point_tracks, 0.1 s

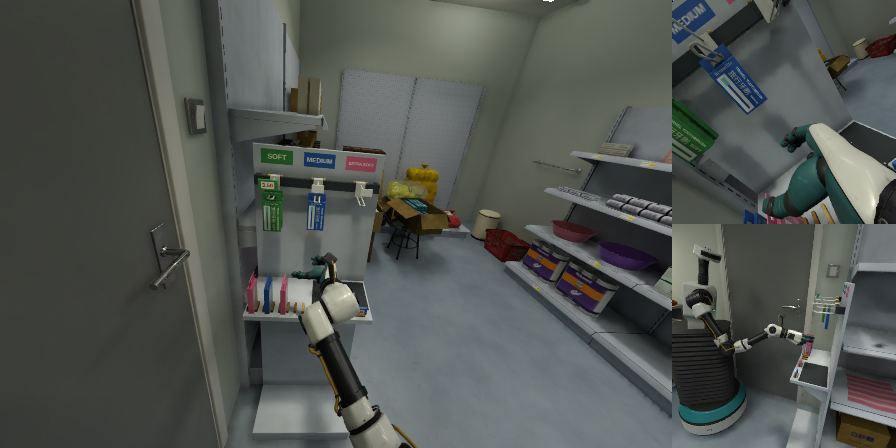R -91 133 740, -82 -2 58, 56 -29 78, 76, tips 15 1 125, 24 92 126, 6 92 126, -10 41 66, -22 39 59. Base. Head -35 16. Camera 602, 10 -91 -41
0: (337.4, 271.7, 0.671)
1: (294.6, 273.4, 0.702)
2: (314.9, 259.9, 0.777)
3: (0.015, 0.001, 0.125)
4: (0.024, 0.092, 0.126)
5: (0.006, 0.092, 0.126)
6: (-0.010, 0.041, 0.066)
7: (-0.022, 0.039, 0.059)
base: (0.000, 0.000, 0.000)
head: (-0.603, 0.279)

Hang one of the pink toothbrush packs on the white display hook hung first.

0: (338.8, 275.5, 0.695)
1: (295.5, 281.2, 0.708)
2: (311.5, 265.4, 0.789)
5: (0.006, 0.091, 0.126)
head: (-0.601, 0.279)
